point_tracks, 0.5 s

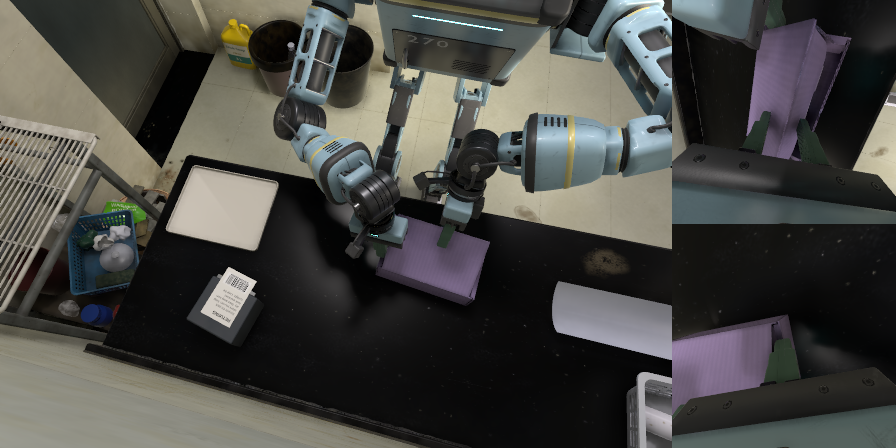R 102 61 898, 15 55 82, -92 -23 32, 0. L 233 22 853, -9 70 71, 34 -65 68, 38. Base. Camera 941, -5 -38 -92
0: (376.9, 220.5, 0.799)
1: (384.7, 251.1, 0.894)
2: (376.2, 248.9, 0.901)
10: (461.8, 191.2, 0.768)
11: (445.9, 224.6, 0.873)
12: (441.7, 242.8, 0.834)
base: (0.000, 0.000, 0.000)

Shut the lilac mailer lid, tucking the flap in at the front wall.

0: (376.7, 222.6, 0.807)
1: (384.3, 252.4, 0.904)
2: (375.8, 250.1, 0.910)
10: (461.8, 189.3, 0.791)
11: (444.3, 230.2, 0.882)
12: (441.7, 243.9, 0.838)
